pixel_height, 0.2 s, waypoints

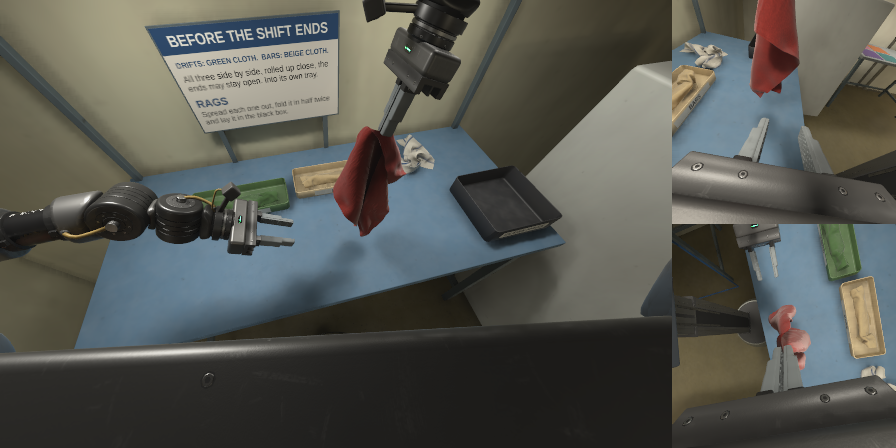R 89 235 349, -29 95 -14, -24 7 97, 2. L -111 446 263, 87 47 13, 15 0 -99, 42. Base. Head -3 57. Camera 671, 0 84 54, 100 0 0

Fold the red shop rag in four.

R386126436500500500498 L287231225 B500500500
